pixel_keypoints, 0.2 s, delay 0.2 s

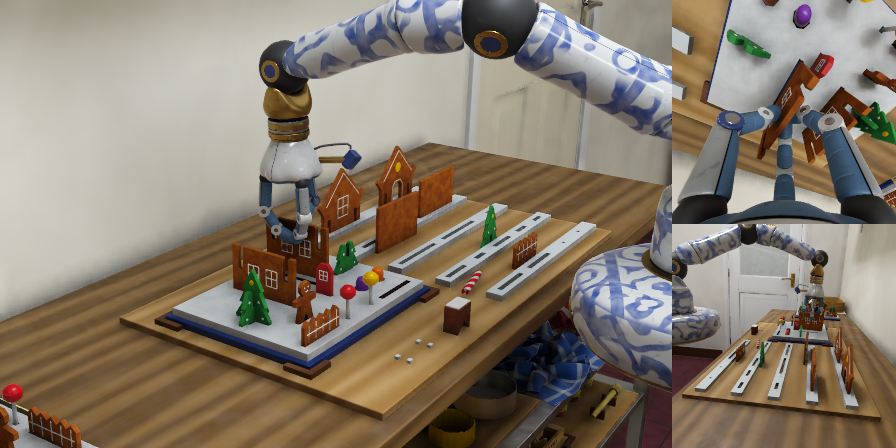R -62 15 1444, 4 94 33, -57 29 -76, 2, tips 0 -12 145, 6 5 144, -6 5 144. Camera 1397, 1 -94 -34

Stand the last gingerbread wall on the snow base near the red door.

R454405502465515503454523500t500518490i481487484m519488485
